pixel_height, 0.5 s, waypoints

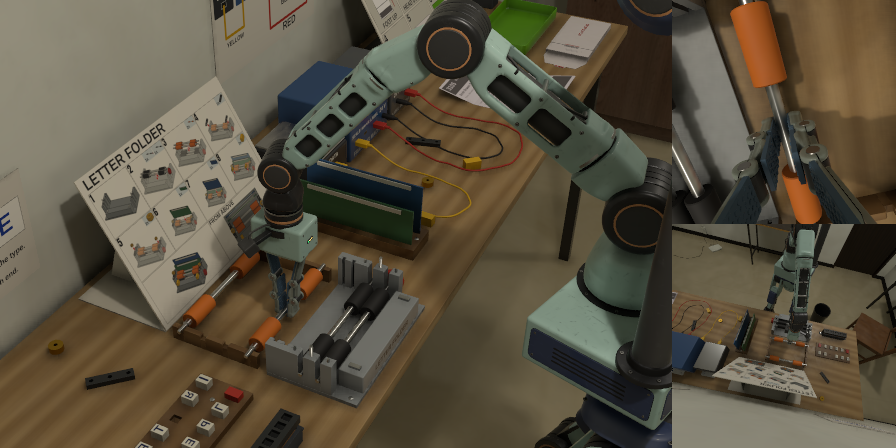R -87 1112 1313, 0 100 0, -89 0 46, 11. Base. Camera 1150, 0 58 81, 100 0 0

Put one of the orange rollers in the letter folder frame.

R311277112500500500489
